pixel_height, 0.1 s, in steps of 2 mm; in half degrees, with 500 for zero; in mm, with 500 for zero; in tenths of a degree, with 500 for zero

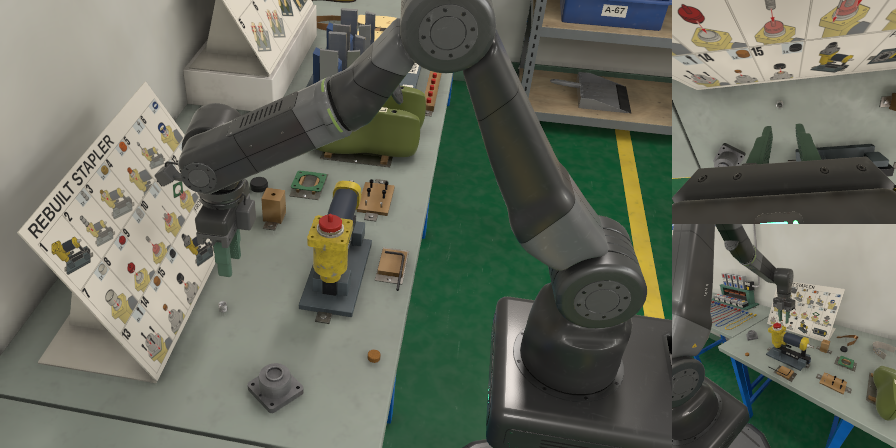R -162 767 871, 0 100 0, 21 0 98, 33. Base. Camera 1673, 0 62 78, 100 -1 0

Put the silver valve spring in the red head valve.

R220278434500500501500
